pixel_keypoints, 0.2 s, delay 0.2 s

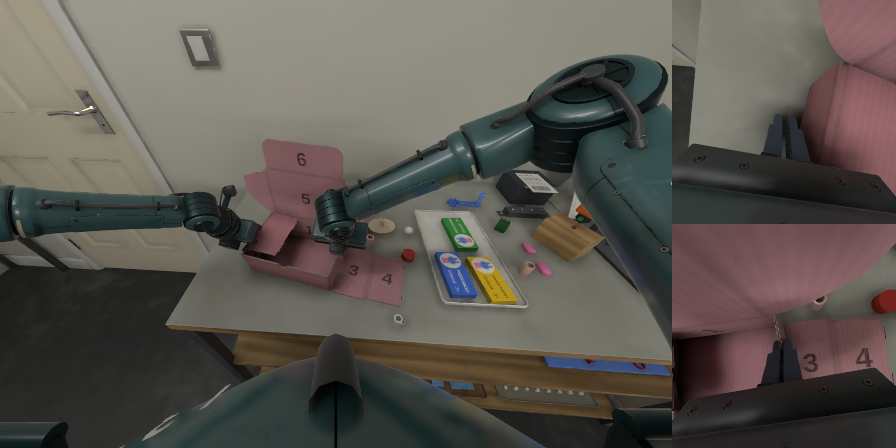R 19 51 567, 10 33 94, 98 13 -15, 2. L -227 44 620, 14 32 94, 97 14 -20, 7. Base. Head 0 43. Camera 484, 0 -73 -68

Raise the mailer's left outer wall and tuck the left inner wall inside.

R503507502496527505517532498 L393508513423527511412524512 B500500500 E501500
